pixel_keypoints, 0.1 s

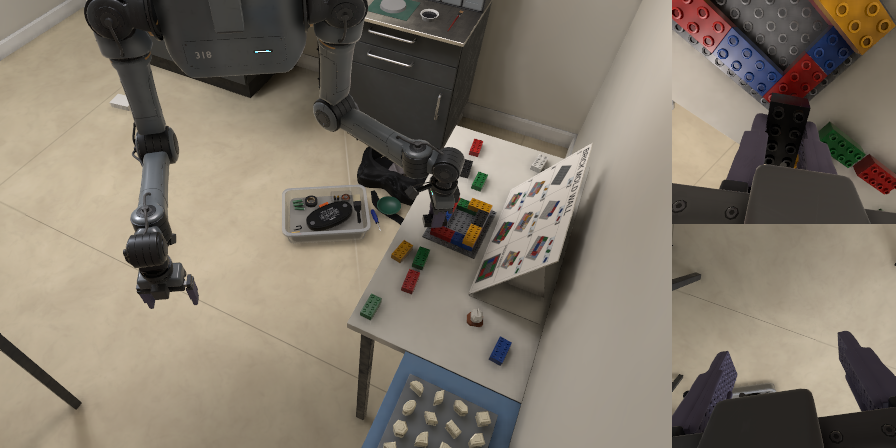R -393 183 1228, 1 62 79, -100 8 -5, 94. L 279 -17 1425, 0 62 78, 7 78 -62, 30. Base. Camera 1193, -1 -62 -79

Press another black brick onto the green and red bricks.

R324571500 L617427519610475525609467511 B500500500
